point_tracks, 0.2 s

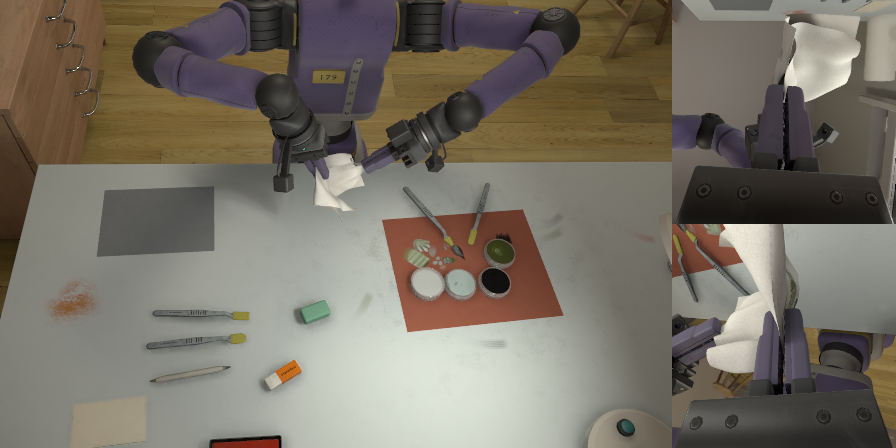R -26 -88 989, 33 55 76, -94 12 32, 2. L 59 -103 1015, -86 47 22, 24 73 -64, 1. Camera 958, 9 -55 -83
0: (291.9, 122.4, 0.897)
1: (325.6, 170.0, 0.986)
2: (313.6, 171.9, 0.993)
10: (430.8, 128.6, 0.989)
11: (370.7, 167.7, 1.008)
12: (367.3, 159.4, 1.022)

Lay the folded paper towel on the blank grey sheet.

0: (291.9, 122.5, 0.898)
1: (325.1, 170.2, 0.986)
2: (314.1, 171.9, 0.993)
10: (432.8, 136.0, 0.993)
11: (371.0, 171.6, 1.008)
12: (367.9, 163.8, 1.021)
